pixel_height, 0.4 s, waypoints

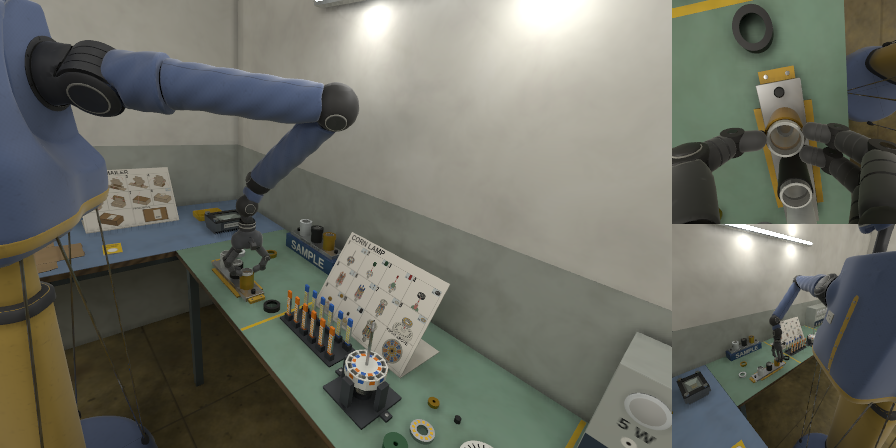R -270 651 1115, 0 100 0, -89 1 -45, 40, tips 0 -32 159, 15 30 160, -15 30 160. Base. Camera 730, 4 36 93, 100 -10 0

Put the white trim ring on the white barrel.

R246271079500500500507t500498500i500503500m500504500 B500500500
